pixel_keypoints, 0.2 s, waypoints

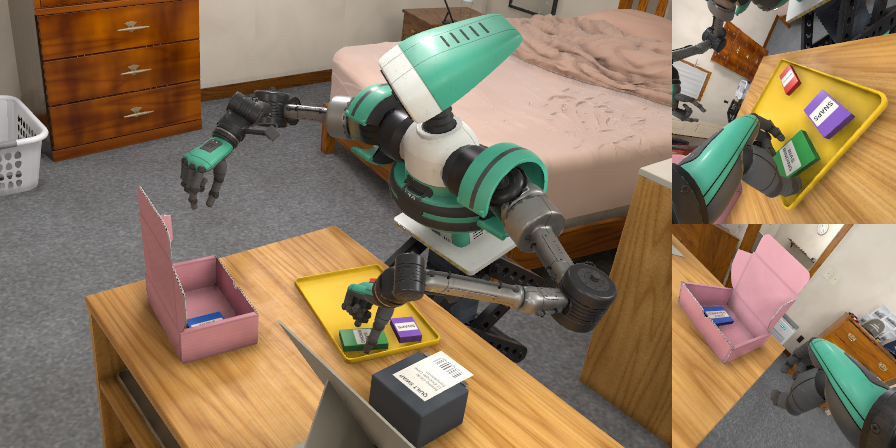R -282 -46 1602, -19 94 29, -57 13 -81, 17, tips 15 24 125, 15 69 125, 6 43 74, -10 41 66, -21 39 60. L 52 205 1428, -32 85 42, 20 49 -85, 41, tips 15 -8 125, 15 -86 126, 6 -43 75, -10 -40 67, -21 -39 59. Base. Camera 1717, 7 -87 -49

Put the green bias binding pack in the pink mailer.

R375384500374465502359467498t500499500i500500500m500500500r500500500l500500500 L548585501530679499522646502t500500500i500500500m500500500r500500500l500500500 B500500500
